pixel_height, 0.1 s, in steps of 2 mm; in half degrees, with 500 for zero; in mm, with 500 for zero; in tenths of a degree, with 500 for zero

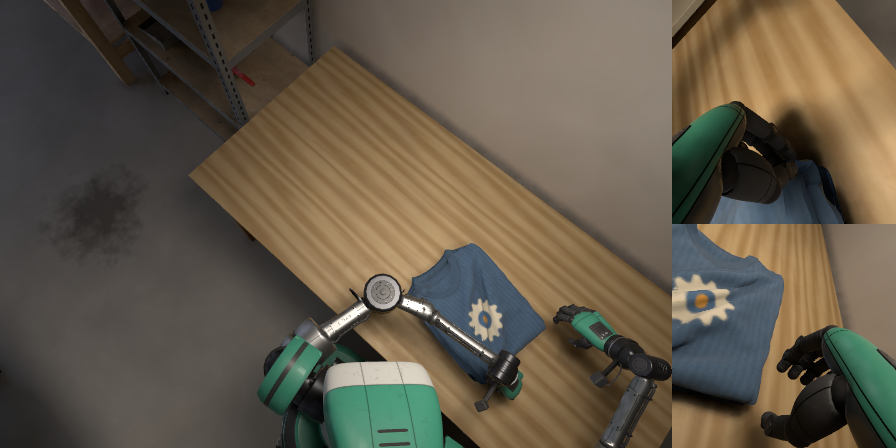R 619 1106 59, 0 100 0, -44 0 90, 45, tips 15 17 124, 21 76 125, 4 77 125, -13 77 122, -27 79 109. L 438 1213 -71, -16 97 17, -78 -23 58, 0, tips 17 -44 122, 21 -58 126, 3 -56 126, -13 -50 122, -27 -52 110. Base. Camera 2077, 0 95 31, 100 0 0

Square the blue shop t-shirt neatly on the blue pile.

R564329483502499502501t500500500i500500500m500499500r500500500l500500500 L488379431t505464477i498528487m502514493r501502500l500501499 B500500500
